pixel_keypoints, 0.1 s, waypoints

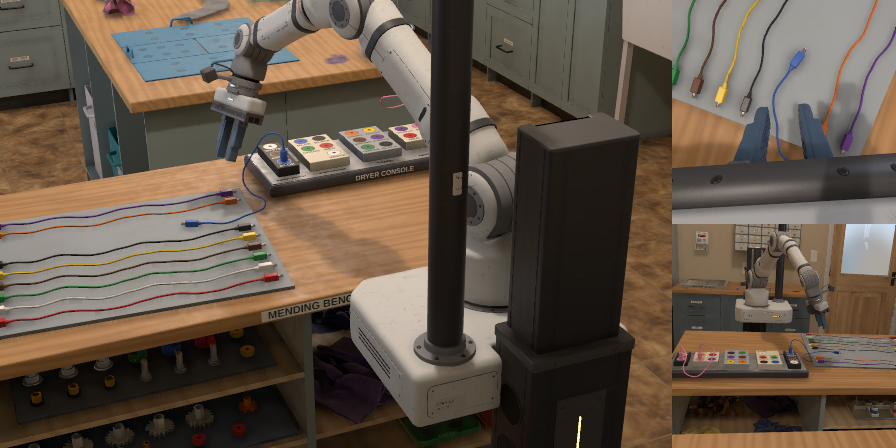R -218 -141 2101, -27 95 15, -67 -30 68, 26. Base. Camera 937, -2 -90 -44

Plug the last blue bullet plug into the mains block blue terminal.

R423375500385446498381434503
